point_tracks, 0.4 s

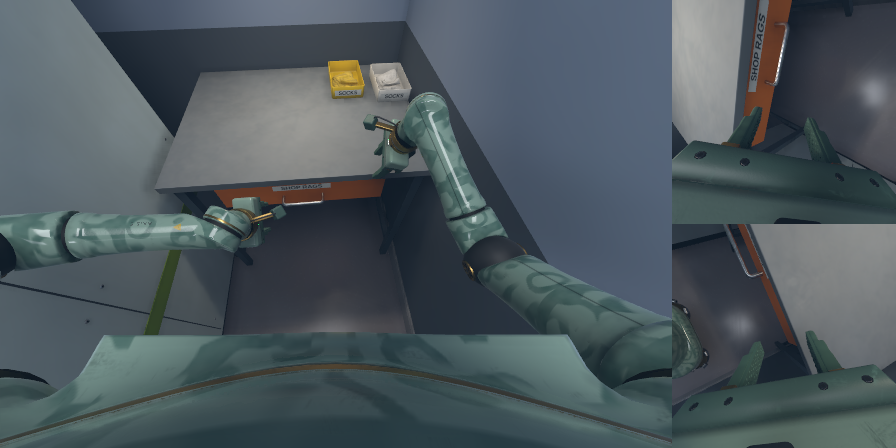R 117 -169 625, -26 16 95, 10 -98 18, 60. L -196 -18 614, 5 -14 99, 7 99 14, 60. Base. Head 0 60. Camera 1357, 0 -50 -87
0: (400.0, 140.8, 0.510)
1: (376.2, 175.9, 0.617)
2: (378.0, 149.4, 0.632)
10: (243.8, 222.2, 0.495)
11: (265.3, 230.6, 0.620)
12: (262.0, 201.7, 0.609)
base: (0.000, 0.000, 0.000)
head: (-0.001, 1.048)

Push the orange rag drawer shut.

done
